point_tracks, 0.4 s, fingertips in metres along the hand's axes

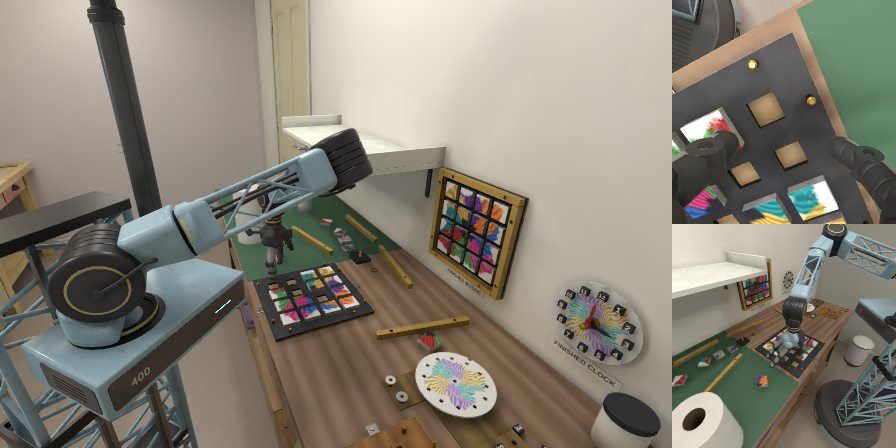R -220 156 1286, -1 91 41, 9 -41 91, 78, tips 0 -52 176, 30 123 159, 0 49 178, -30 124 157. Base. Camera 1734, 1 -91 -42
0: (273.6, 236.0, 1.236)
1: (272.2, 272.2, 1.241)
2: (278.7, 258.4, 1.330)
3 thumb: (0.000, -0.052, 0.176)
4 index: (0.030, 0.123, 0.159)
5 middle: (0.000, 0.049, 0.178)
6 ring: (-0.030, 0.124, 0.157)
base: (0.000, 0.000, 0.000)

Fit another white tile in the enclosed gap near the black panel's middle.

0: (273.5, 224.1, 1.327)
1: (276.2, 257.8, 1.334)
2: (274.2, 245.7, 1.421)
3 thumb: (0.000, -0.053, 0.176)
4 index: (0.030, 0.125, 0.157)
5 middle: (0.000, 0.050, 0.178)
